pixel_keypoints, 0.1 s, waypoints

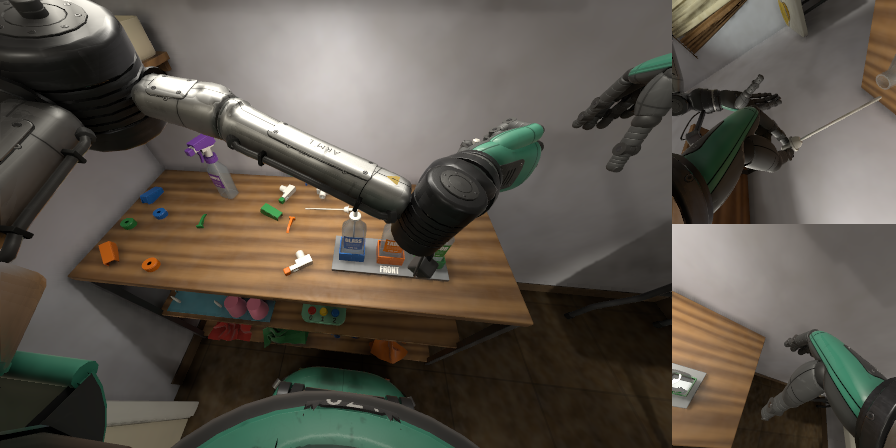R 398 -127 338, 2 62 78, 28 -75 59, 96, tips 15 -12 123, 21 106 124, 4 106 125, -13 107 122, -28 104 102. L 209 -116 338, 11 -65 75, -99 -6 10, 0, tips 15 -38 124, 16 -58 125, 7 -45 62, -10 -43 56, -22 -41 51. Base. Camera 546, -1 -62 -78

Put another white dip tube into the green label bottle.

R856224500778408499746347500t500500500 L669479584640400535656404529t501490497i501509497m500501500r500501500l500500501 B500500500
